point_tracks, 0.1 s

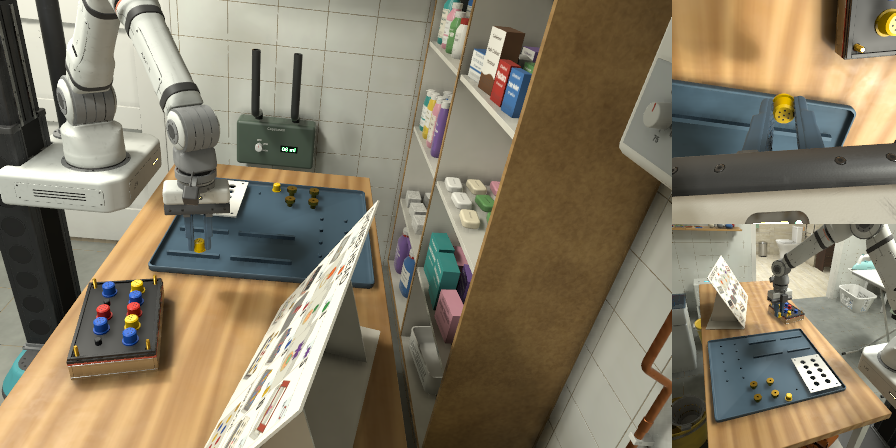R -256 34 920, -10 86 50, -97 4 -26, 19. Base. Camera 614, 10 -86 -50
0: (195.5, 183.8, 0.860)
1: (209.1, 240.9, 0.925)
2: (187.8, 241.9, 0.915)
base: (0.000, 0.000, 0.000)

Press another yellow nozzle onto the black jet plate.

0: (166.3, 191.4, 0.823)
1: (179.7, 250.5, 0.887)
2: (162.4, 251.4, 0.879)
